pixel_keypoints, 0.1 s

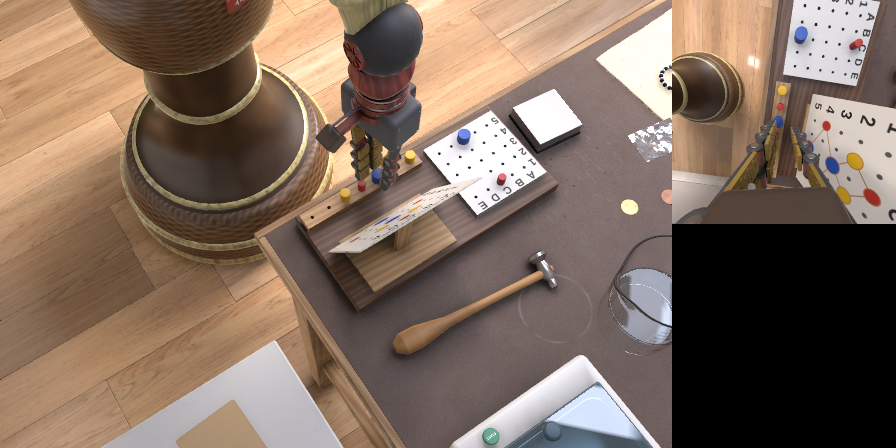R 58 -74 1023, 3 44 90, 69 63 -34, 22. Camera 970, -3 -44 -90

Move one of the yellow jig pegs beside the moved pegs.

R513361495504419496525448496
